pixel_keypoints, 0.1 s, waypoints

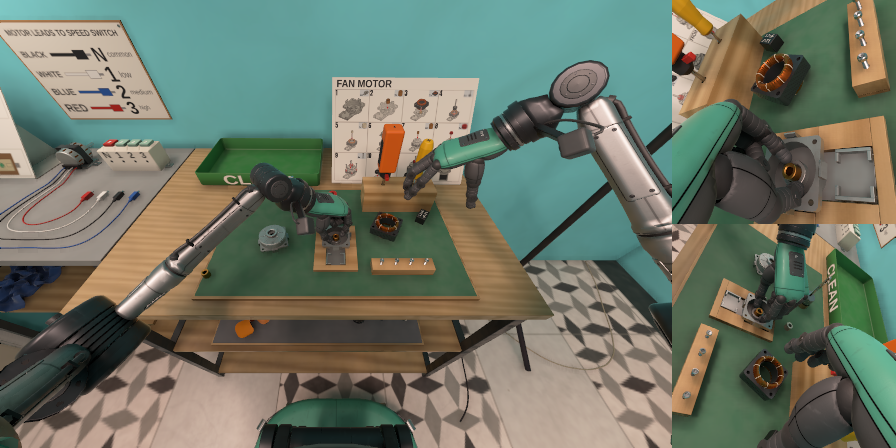R 203 -51 441, 0 67 74, -97 -19 17, 96, tips 15 -12 123, 21 106 124, 4 106 125, -13 107 122, -28 104 102. L -1 27 546, 6 66 75, -89 38 -27, 10, tips 15 -29 124, 16 -64 125, 7 -43 72, -10 -40 64, -21 -39 58. Base. Head 0 39. Camera 455, 0 -68 -74

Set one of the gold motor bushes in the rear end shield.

R627373498633468497572452499 L495458491492518490505509494t500502501i500498501m500500501r500500501l500500501 B501500500 E499500
